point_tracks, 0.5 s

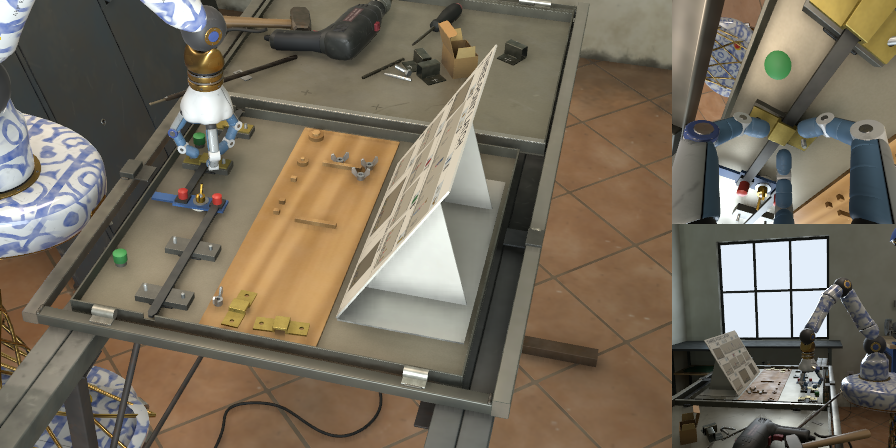R -223 -114 1965, -3 81 58, 97 17 -19, 35, tips 0 -26 133, 22 12 132, -22 13 133. Base. Camera 2024, 1 -80 -61
0: (205.4, 98.0, 1.895)
1: (193.2, 155.4, 1.970)
2: (222.8, 160.5, 1.960)
3: (0.000, -0.026, 0.133)
4: (0.022, 0.012, 0.132)
5: (-0.022, 0.013, 0.133)
base: (0.000, 0.000, 0.000)

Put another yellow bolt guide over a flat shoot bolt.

0: (205.0, 88.0, 1.877)
1: (192.8, 146.2, 1.953)
2: (222.4, 151.6, 1.941)
3: (0.000, -0.025, 0.133)
4: (0.021, 0.012, 0.132)
5: (-0.021, 0.013, 0.133)
